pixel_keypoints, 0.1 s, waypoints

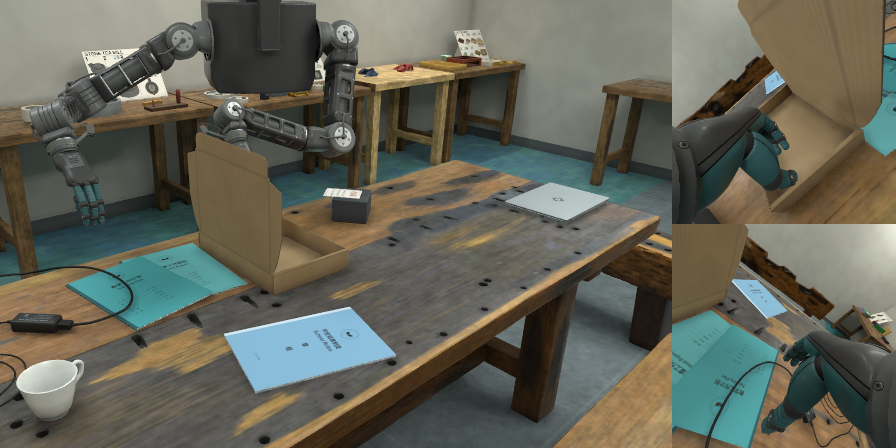R -563 -27 1392, -4 92 38, 69 30 -66, 90, tips 15 -6 124, 21 100 125, 4 99 125, -12 100 122. L -265 -92 1720, -3 92 38, -53 -34 78, 33, tips 15 -23 124, 21 -71 125, 4 -72 125, -12 -72 122. Base. Camera 711, 3 -93 -38

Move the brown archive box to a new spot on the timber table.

R249432511247496510265516513t500500500m500500500r500500500 L404410509402466511410476507t500500500i500500500m500500500r500500500 B500500500
